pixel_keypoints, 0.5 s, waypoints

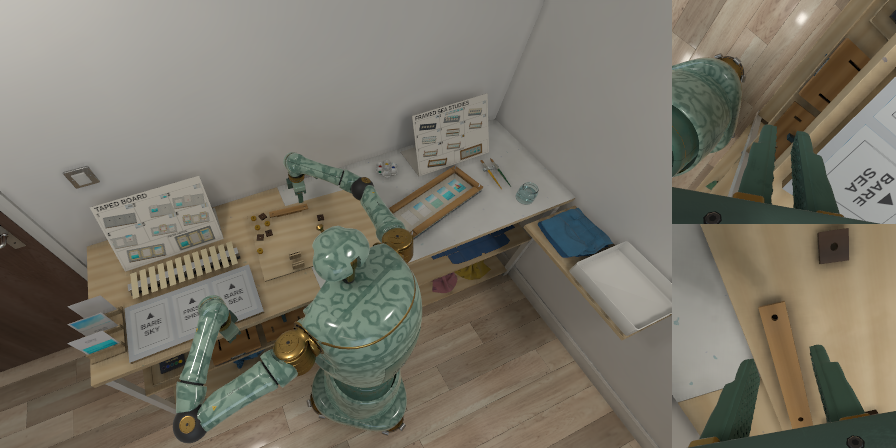R -162 -124 1645, 1 58 82, 28 78 -56, 42. L -358 375 1254, 1 58 82, -75 -54 39, 14. Base. Camera 1382, -1 -58 -82

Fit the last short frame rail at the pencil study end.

R460430501461449501464465501 L385643501391657501397667501 B499501507
